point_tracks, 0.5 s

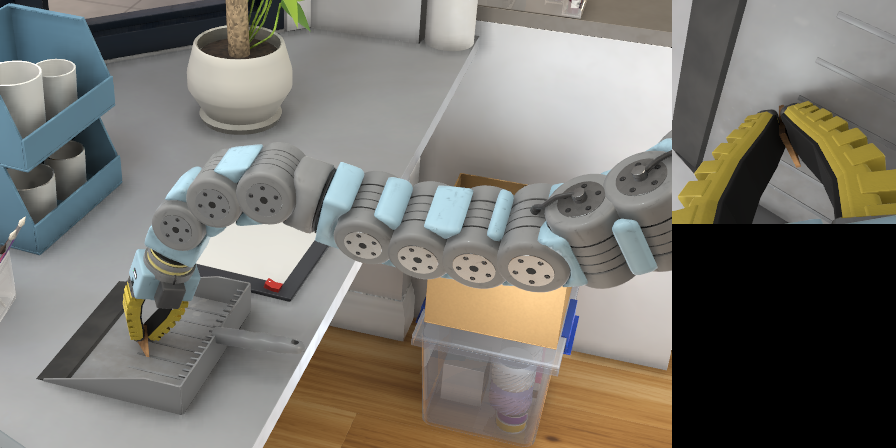R -268 151 1556, -35 74 57, 89 8 45, 1. Camera 1826, 2 -84 -54
0: (165.3, 269.5, 1.488)
1: (135.1, 331.4, 1.552)
2: (149.4, 331.9, 1.561)

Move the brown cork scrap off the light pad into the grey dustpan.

0: (167.4, 270.7, 1.491)
1: (132.6, 332.0, 1.552)
2: (155.2, 332.9, 1.567)
